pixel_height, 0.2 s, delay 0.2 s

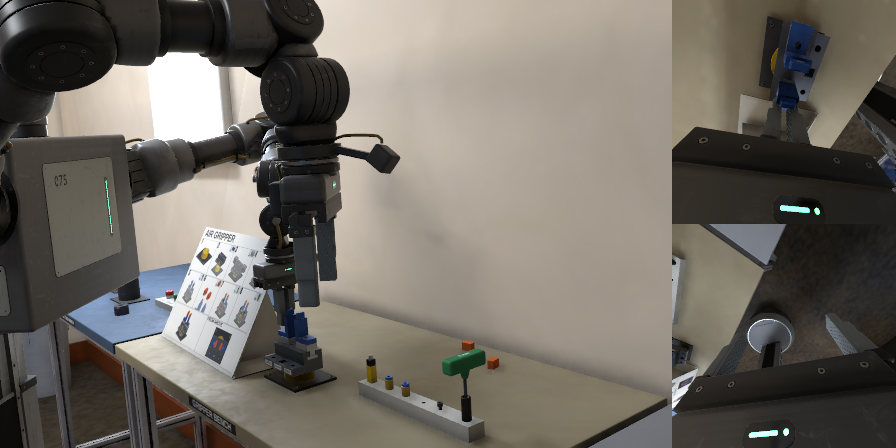R -31 168 758, 0 100 0, -15 0 -99, 110. L -131 381 1393, -1 100 0, -81 -1 -59, 9. Base. Camera 500, -1 14 99, 100 7 0

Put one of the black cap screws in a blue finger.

R318281332 L285322109500500500491 B500500500
